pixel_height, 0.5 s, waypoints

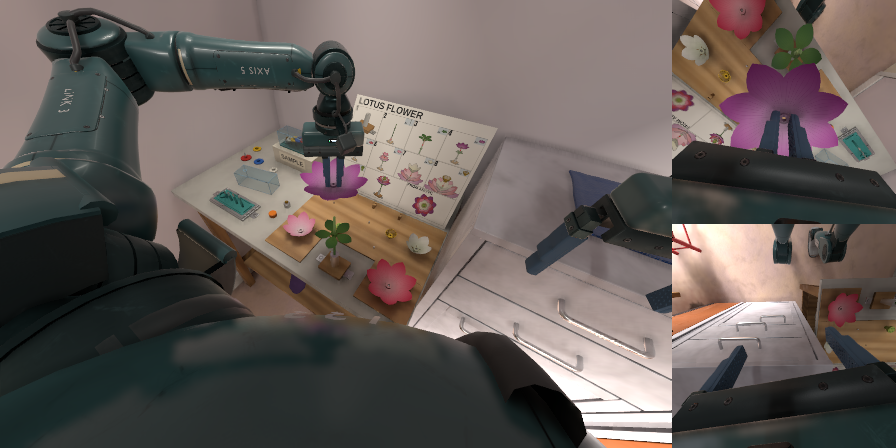R 296 234 118, 0 100 0, -93 0 38, 110. L -6 312 398, 0 100 0, -100 0 -3, 13. Base. Head 34 49. Camera 535, 0 76 65, 100 0 0

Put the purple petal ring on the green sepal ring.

R596279301 L333207218500500500487 B500500500
